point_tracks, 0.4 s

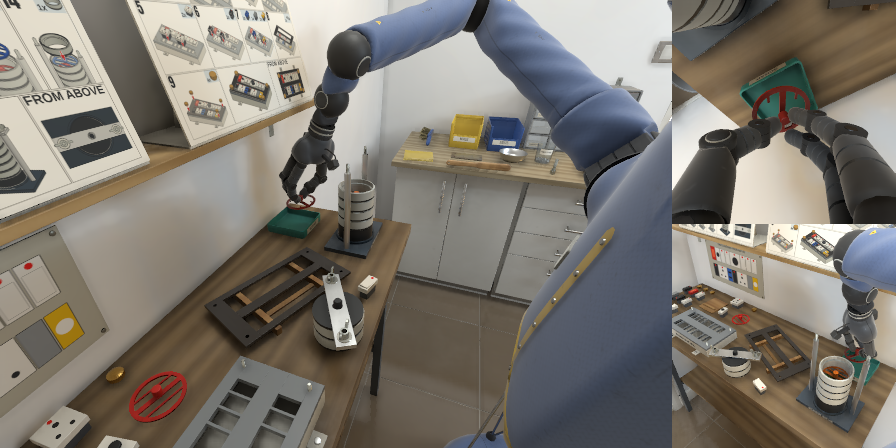R -97 -85 874, -33 72 61, -77 17 -62, 5, tips 0 -14 176, 15 14 178, -15 12 177. Base. Camera 1279, -1 -86 -51
0: (311.7, 153.6, 0.800)
1: (302.6, 190.9, 0.882)
2: (295.0, 192.0, 0.866)
3: (0.000, -0.014, 0.176)
4: (0.015, 0.014, 0.178)
5: (-0.015, 0.012, 0.177)
base: (0.000, 0.000, 0.000)

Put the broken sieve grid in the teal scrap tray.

0: (305.5, 177.1, 0.832)
1: (295.9, 208.9, 0.917)
2: (289.1, 208.6, 0.908)
3: (0.000, -0.012, 0.175)
4: (0.015, 0.010, 0.177)
